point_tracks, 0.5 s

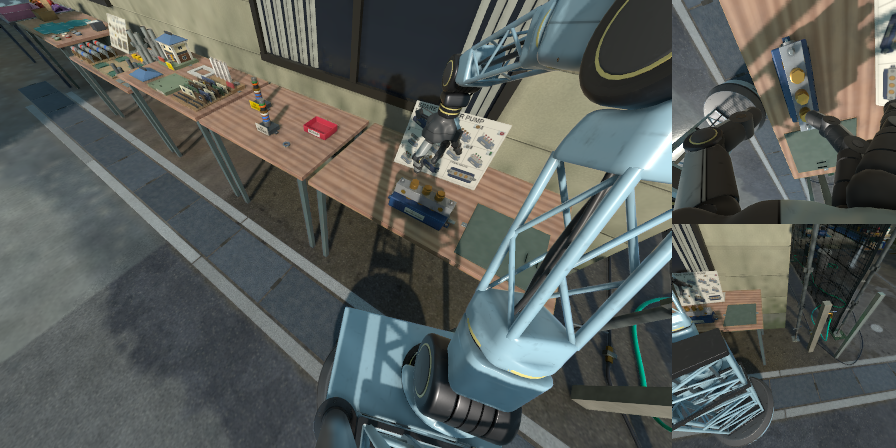R 321 -216 788, 0 58 82, 83 -46 32, 59, tips 0 -42 176, 30 125 156, 0 40 178, -30 125 157. Base. Camera 1626, 0 -57 -82
0: (439.4, 130.4, 0.690)
1: (418.3, 165.8, 0.775)
2: (434.0, 157.5, 0.801)
3: (0.000, -0.042, 0.176)
4: (0.030, 0.125, 0.156)
5: (0.000, 0.040, 0.178)
6: (-0.030, 0.125, 0.157)
base: (0.000, 0.000, 0.000)

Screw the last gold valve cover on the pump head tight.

done
